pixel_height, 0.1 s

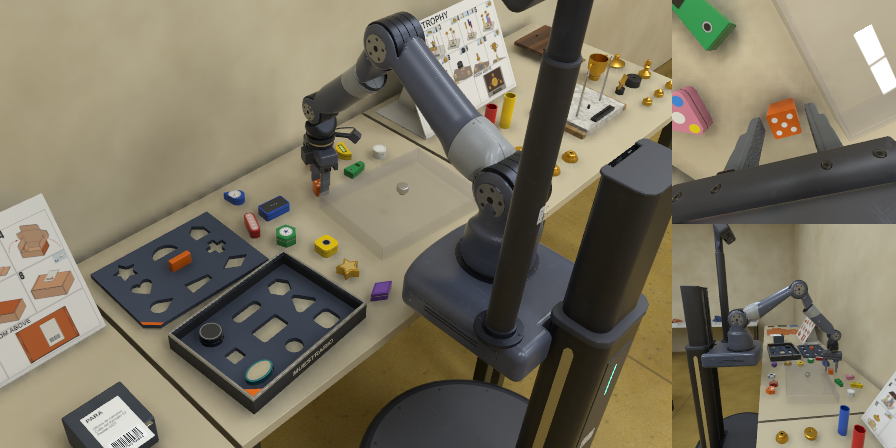R -10 1204 1558, 0 100 0, 40 0 -92, 48. Base. Camera 1232, 2 65 76, 100 -2 0

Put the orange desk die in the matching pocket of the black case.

R319183028500500500460 B500500500
